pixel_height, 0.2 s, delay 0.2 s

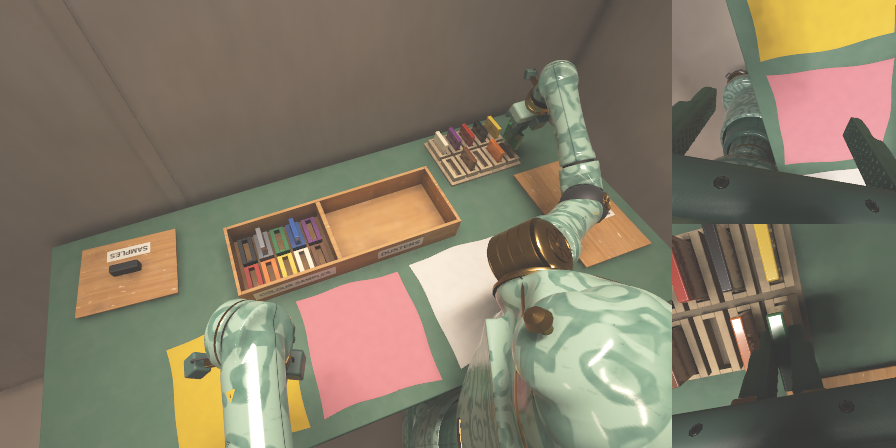R 463 774 790, -8 97 23, 94 -1 33, 12. L -108 614 120, 0 100 0, 9 0 100, 110. Base. Camera 870, -3 84 54, 100 4 0

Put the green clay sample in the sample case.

R503124145500500500497 L280377256 B500500500
